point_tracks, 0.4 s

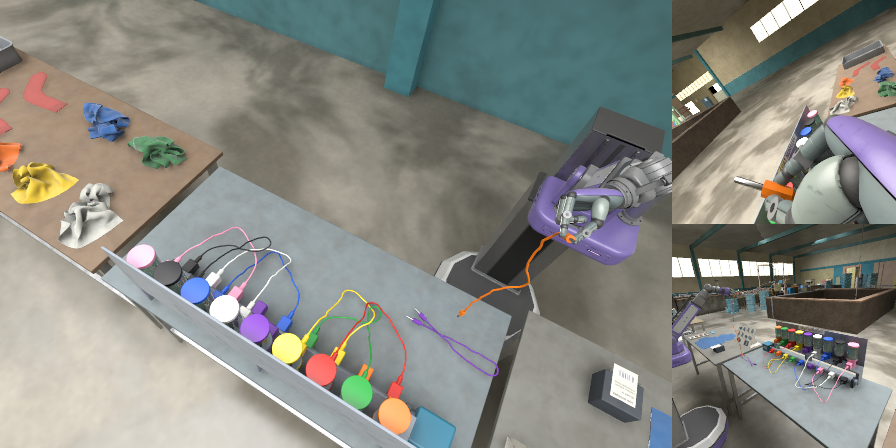R 462 21 731, -48 85 -20, -87 -44 23, 0, tips 15 37 121, 17 60 122, 7 33 70, -8 28 64, -17 31 56. Base. Camera 1309, 6 -56 -83
0: (589.7, 183.3, 0.755)
1: (573.9, 236.1, 0.728)
2: (563.7, 231.6, 0.733)
3: (0.015, 0.037, 0.121)
4: (0.017, 0.060, 0.122)
5: (0.007, 0.033, 0.070)
6: (-0.008, 0.028, 0.064)
7: (-0.017, 0.031, 0.056)
base: (0.000, 0.000, 0.000)

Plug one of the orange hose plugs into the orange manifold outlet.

0: (589.7, 183.3, 0.755)
1: (573.9, 236.0, 0.728)
2: (563.7, 231.5, 0.733)
3: (0.022, 0.066, 0.106)
4: (0.023, 0.028, 0.107)
6: (-0.008, 0.028, 0.063)
7: (-0.017, 0.031, 0.057)
